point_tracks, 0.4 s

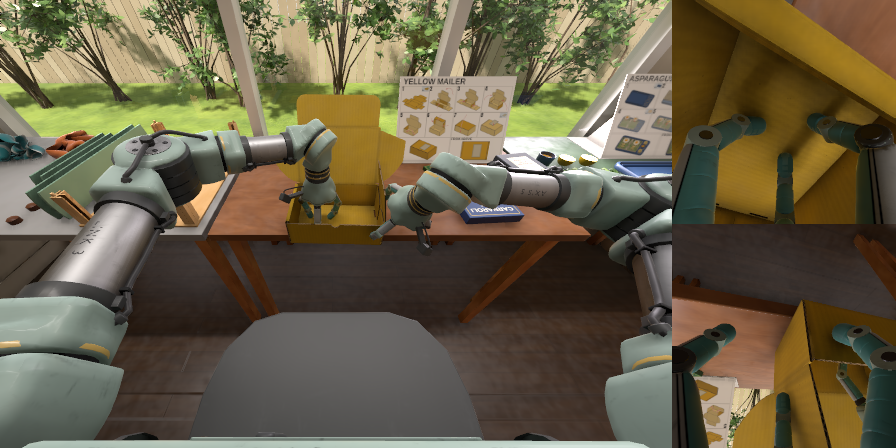R 141 -13 567, -13 20 97, -94 -33 -6, 107, tips 0 -63 147, 54 31 146, -52 29 147. L -46 -13 656, -1 68 73, -84 -40 37, 48, tips 0 35 146, 25 -15 144, -27 -14 145. Base. Head 0 46. Camera 1224, 0 -69 -72
0: (412.9, 204.5, 0.451)
1: (413.9, 226.4, 0.571)
2: (367.3, 209.6, 0.564)
3: (0.000, -0.063, 0.147)
4: (0.054, 0.031, 0.146)
5: (-0.052, 0.029, 0.147)
10: (317.4, 185.5, 0.568)
11: (310.2, 214.0, 0.668)
12: (329.0, 223.1, 0.643)
13: (0.000, 0.035, 0.146)
14: (0.025, -0.015, 0.144)
15: (-0.027, -0.014, 0.145)
base: (0.000, 0.000, 0.000)
head: (0.001, 0.803)

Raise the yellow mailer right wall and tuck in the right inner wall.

0: (403.1, 200.7, 0.458)
1: (407.0, 224.8, 0.576)
2: (359.9, 208.4, 0.570)
4: (0.055, 0.032, 0.146)
5: (-0.052, 0.033, 0.147)
10: (317.4, 190.1, 0.578)
11: (309.2, 217.4, 0.679)
12: (330.5, 227.8, 0.650)
13: (0.000, 0.037, 0.146)
14: (0.032, -0.018, 0.147)
15: (-0.032, -0.018, 0.147)
